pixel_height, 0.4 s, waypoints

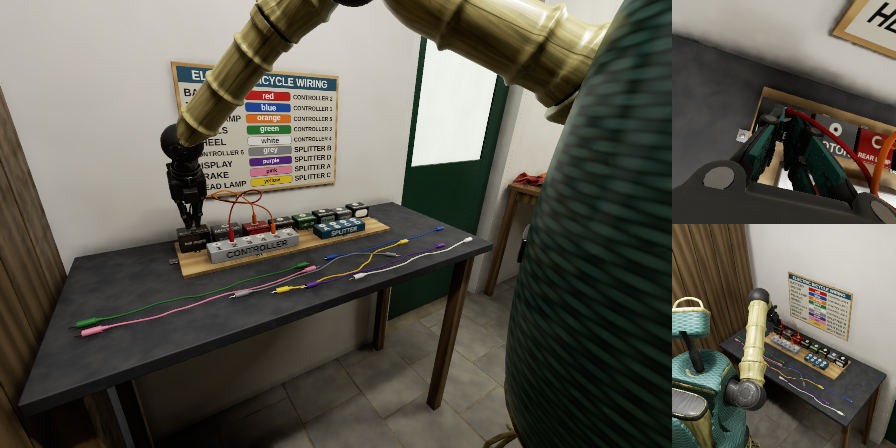R -388 302 768, -21 91 35, 85 -1 53, 11. Base. Camera 408, 1 37 93, 100 -3 0

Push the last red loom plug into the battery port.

R191220097494500497495 B500500500
